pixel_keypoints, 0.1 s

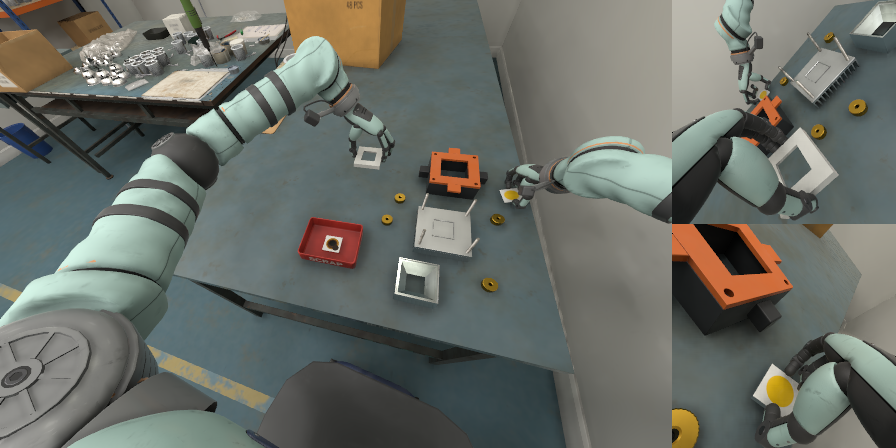R 422 -68 542, 11 56 82, 10 -83 55, 22, tips 13 15 91, 14 62 92, 5 37 54. L 77 -163 527, 11 55 83, -95 -18 24, 55, tips 12 -6 104, 18 -74 105, 4 -74 105. Base. Camera 464, -11 -55 -83

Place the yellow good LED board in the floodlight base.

R711384455679455471673442457t501510497i501490497m500500500 L532320499519393496545397503t501487499i500508500m500505499 B500500500
